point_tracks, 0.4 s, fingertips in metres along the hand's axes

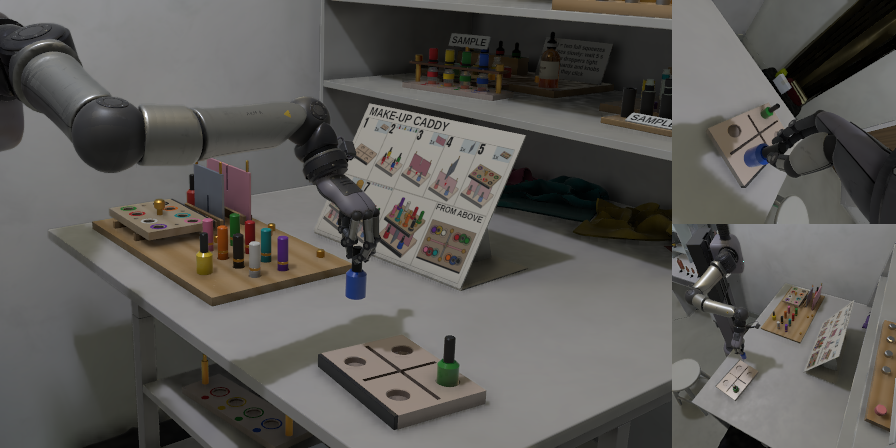R 29 42 1226, -2 95 30, 69 23 -69, 8, tips 13 28 104, 20 50 105, 5 47 105, -8 36 47. Base. Camera 1327, 2 -96 -30
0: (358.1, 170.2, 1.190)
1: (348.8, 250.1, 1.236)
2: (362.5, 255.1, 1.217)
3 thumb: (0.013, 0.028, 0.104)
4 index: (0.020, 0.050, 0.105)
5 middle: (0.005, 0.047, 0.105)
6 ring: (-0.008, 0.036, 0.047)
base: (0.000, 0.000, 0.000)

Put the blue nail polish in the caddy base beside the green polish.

0: (392.8, 221.8, 1.099)
1: (384.4, 306.8, 1.143)
2: (393.5, 312.0, 1.127)
3 thumb: (0.013, 0.038, 0.101)
4 index: (0.019, 0.045, 0.104)
5 middle: (0.005, 0.043, 0.103)
6 ring: (-0.008, 0.036, 0.046)
